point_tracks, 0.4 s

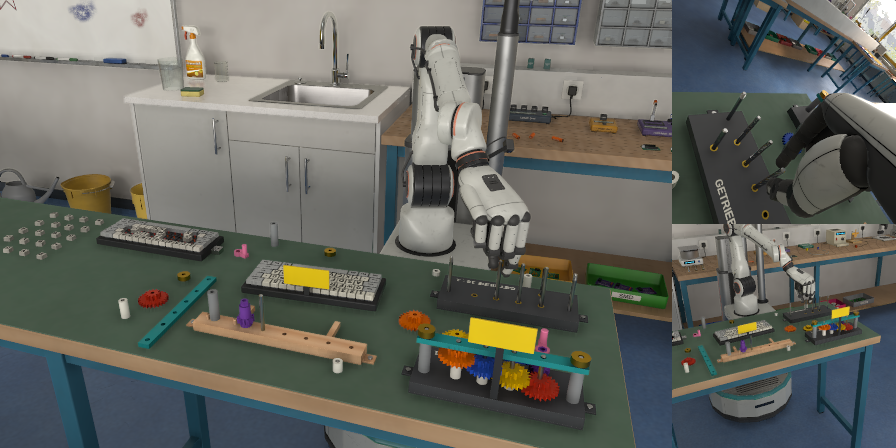R 325 78 1169, 3 94 35, 36 32 -88, 6, tips 21 47 176, 22 86 178, 9 63 95, -14 58 86, -31 57 76. Base. Camera 1513, 0 -91 -41
0: (503.3, 205.0, 1.127)
1: (495.1, 259.9, 1.181)
2: (503.0, 264.8, 1.158)
3: (0.021, 0.047, 0.176)
4: (0.022, 0.086, 0.178)
5: (0.009, 0.063, 0.095)
6: (-0.014, 0.058, 0.086)
7: (-0.031, 0.057, 0.076)
base: (0.000, 0.000, 0.000)

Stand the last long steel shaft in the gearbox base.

0: (503.8, 203.2, 1.126)
1: (495.5, 258.3, 1.179)
2: (503.4, 263.2, 1.156)
3: (0.021, 0.046, 0.176)
4: (0.022, 0.087, 0.178)
5: (0.009, 0.062, 0.103)
6: (-0.014, 0.058, 0.090)
7: (-0.030, 0.056, 0.084)
